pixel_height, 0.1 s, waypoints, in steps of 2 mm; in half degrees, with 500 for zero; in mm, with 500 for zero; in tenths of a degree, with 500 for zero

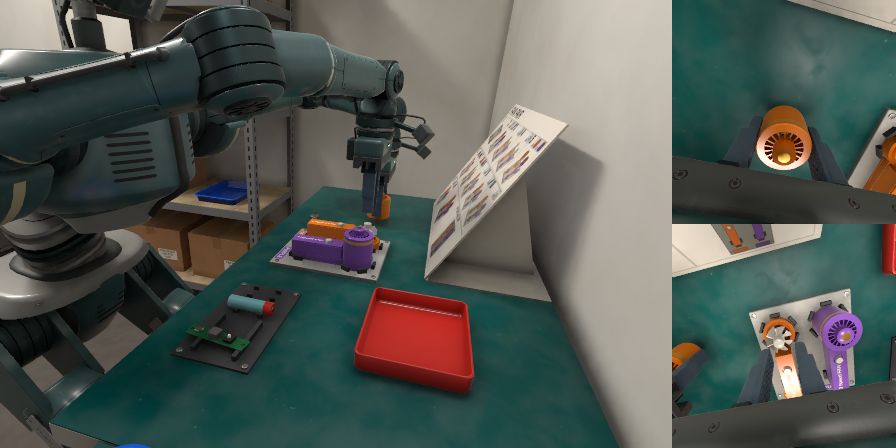R 70 216 644, -1 100 -2, -28 -2 -96, 26. L 109 277 802, 0 100 0, -27 0 -96, 49. Base. Camera 1114, 1 37 93, 100 -4 0

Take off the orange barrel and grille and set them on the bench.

R368207442502499499500 L378206418500500500491 B500500500
